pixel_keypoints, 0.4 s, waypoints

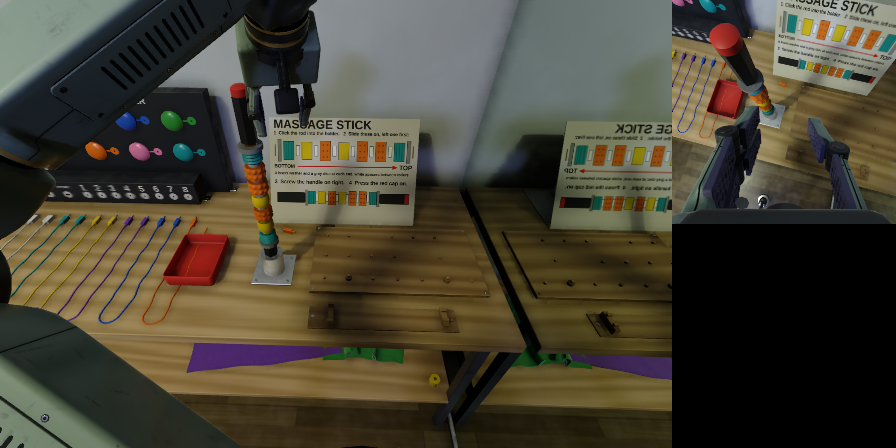R -78 -158 465, -13 28 95, 98 -13 17, 51. Base. Head 11 42. Camera 625, 0 -75 -67

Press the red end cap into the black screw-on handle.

done
